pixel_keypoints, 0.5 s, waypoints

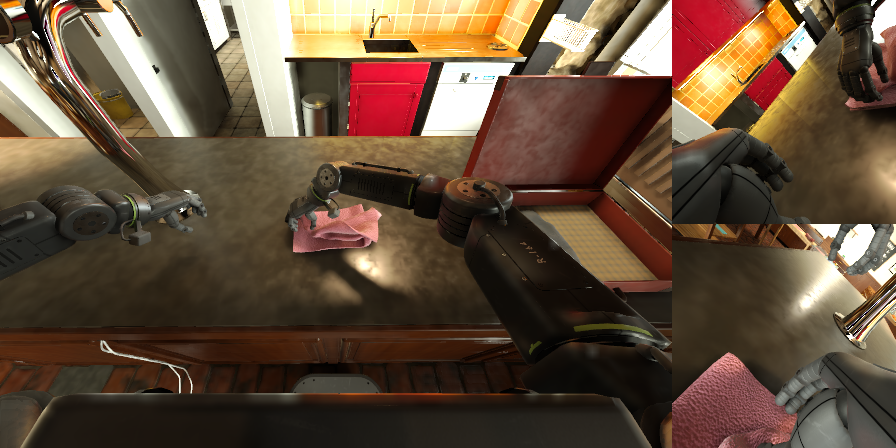R -96 9 661, 1 62 78, -100 4 -2, 35, tips 13 15 105, 17 63 105, 3 63 105, -10 63 103, -23 65 92. L -341 -8 542, 7 48 88, -41 81 -41, 32, tips 13 -17 105, 17 -62 105, 3 -62 105, -10 -62 102, -23 -64 92. Base. Head 0 52. Camera 556, 0 -61 -79

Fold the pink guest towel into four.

R439446436454495446437492446t500500500i500501500m500501500r500500500l500500500 L321449501353505503365483498t500501500i500500500m500499500l500500500 B500500500
